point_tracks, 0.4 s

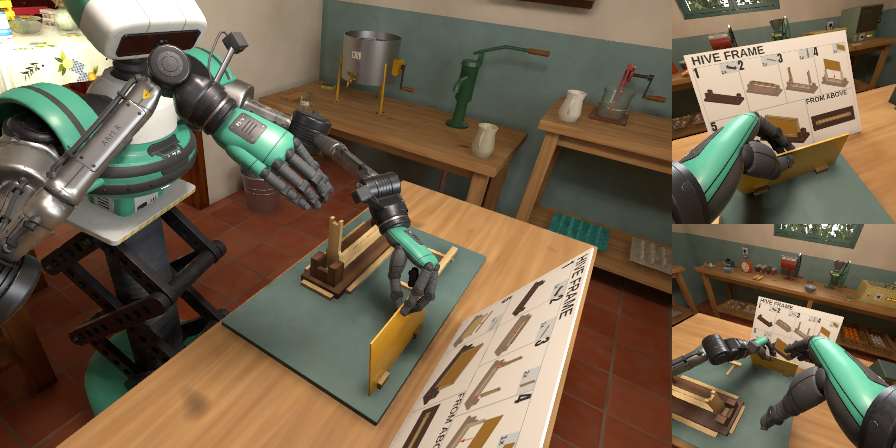R -64 -67 642, 28 55 79, 82 29 -49, 96, tips 15 -12 123, 21 106 124, 4 106 125, -13 107 122, -28 104 102. L 118 142 726, -22 97 1, -84 -20 51, 0, tips 15 -39 124, 24 -52 126, 6 -53 125, -10 -40 63, -21 -39 57. Base. Camera 629, 7 -84 -54
0: (260.0, 120.9, 0.547)
1: (265.0, 170.6, 0.670)
2: (323.9, 188.7, 0.613)
3: (0.015, -0.012, 0.123)
4: (0.021, 0.106, 0.124)
5: (0.004, 0.106, 0.125)
6: (-0.013, 0.107, 0.122)
7: (-0.028, 0.104, 0.102)
10: (419.2, 237.4, 0.724)
11: (398.0, 303.6, 0.731)
12: (408.7, 307.0, 0.721)
13: (0.015, -0.039, 0.124)
14: (0.024, -0.052, 0.126)
15: (0.006, -0.053, 0.125)
16: (-0.010, -0.040, 0.063)
17: (-0.021, -0.039, 0.057)
base: (0.000, 0.000, 0.000)

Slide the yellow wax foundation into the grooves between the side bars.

0: (259.8, 120.6, 0.548)
1: (264.9, 170.4, 0.671)
2: (323.8, 188.4, 0.613)
10: (421.8, 211.9, 0.710)
11: (400.0, 279.5, 0.717)
12: (410.9, 282.8, 0.707)
13: (0.016, -0.050, 0.120)
14: (0.022, -0.045, 0.123)
15: (0.006, -0.048, 0.123)
16: (-0.010, -0.040, 0.059)
17: (-0.021, -0.040, 0.054)
